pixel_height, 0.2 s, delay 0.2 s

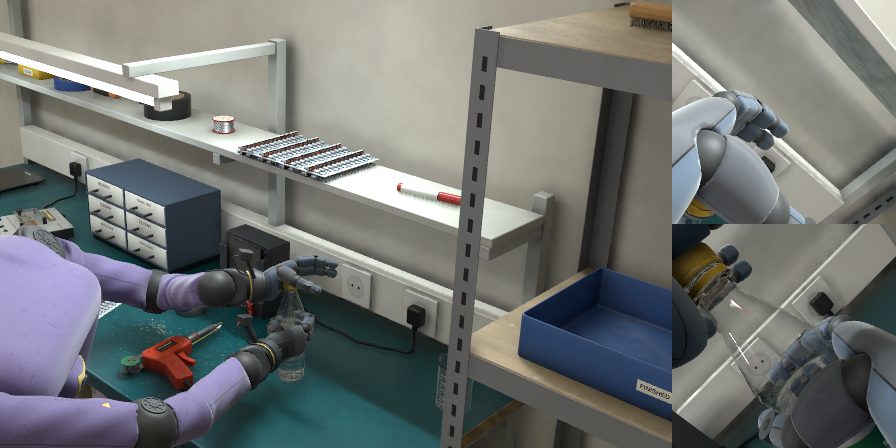R -72 827 1569, -14 6 99, 99 -1 14, 22, tips 18 22 103, 26 60 105, 7 60 105. L -5 719 1533, 96 6 -28, -28 0 -96, 83, tips 17 11 104, 26 -91 107, 7 -91 107. Camera 937, 1 37 93, 100 -3 0

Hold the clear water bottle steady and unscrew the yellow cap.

R287322103499500501485t500530489i500476488m500489496 L316263251507520518474t500487502i500516500m500516500
